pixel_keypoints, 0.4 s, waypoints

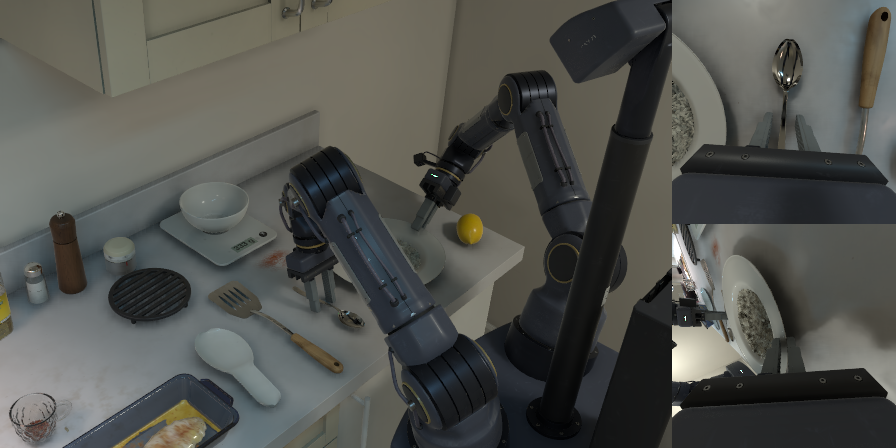R 184 5 1827, -51 86 -11, 39 34 86, 9. L -26 152 1621, 15 90 40, -69 38 -62, 32. Camera 1054, 4 -83 -56

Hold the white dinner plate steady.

R607434500579500502583505499 L476532500
